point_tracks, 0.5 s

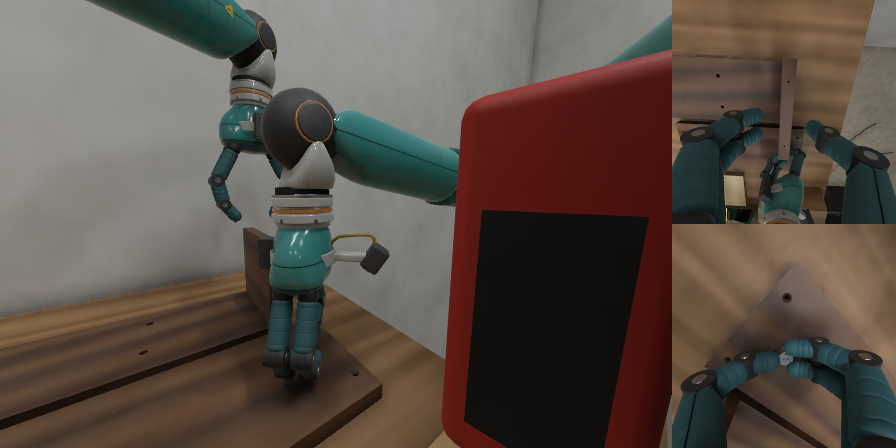R -32 146 242, 0 99 13, -13 13 -98, 4, tips 0 -13 129, 12 8 130, -12 10 130. L -127 -22 351, -2 99 15, 82 -6 56, 44, tips 0 31 145, 12 -30 147, -12 -30 147. Base. Camera 200, 0 -99 -14
0: (303.0, 249.5, 0.226)
1: (308.4, 350.1, 0.254)
2: (302.6, 366.4, 0.230)
3: (0.000, -0.013, 0.129)
4: (0.012, 0.008, 0.130)
5: (-0.012, 0.010, 0.130)
10: (251.8, 128.2, 0.333)
11: (274.1, 208.3, 0.369)
12: (232.0, 209.4, 0.332)
13: (0.000, 0.031, 0.145)
14: (0.012, -0.030, 0.147)
15: (-0.012, -0.030, 0.147)
base: (0.000, 0.000, 0.000)

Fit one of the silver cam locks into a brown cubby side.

0: (302.7, 227.6, 0.223)
1: (307.7, 332.9, 0.249)
2: (302.8, 345.0, 0.229)
3: (0.000, -0.009, 0.128)
4: (0.012, 0.007, 0.130)
5: (-0.012, 0.007, 0.129)
10: (251.8, 128.2, 0.333)
11: (274.0, 208.2, 0.369)
12: (232.0, 209.3, 0.332)
13: (0.000, 0.031, 0.146)
